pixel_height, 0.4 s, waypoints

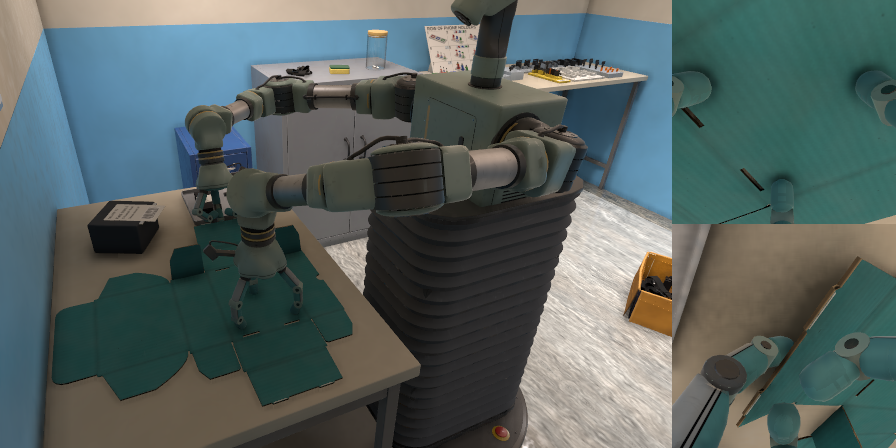R -258 576 984, 14 94 -30, 40 -33 -85, 9, tips 0 0 147, 16 9 108, -16 9 109. L -123 586 700, 0 100 0, -44 0 90, 100, tips 0 57 146, 50 -29 146, -51 -31 146. Base. Camera 602, 1 50 87, 100 -3 0

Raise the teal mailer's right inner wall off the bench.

R223206095498500500501t500500500i500500501m500500500 L263308007500500500501t500501500i501500501m501502501 B500500500
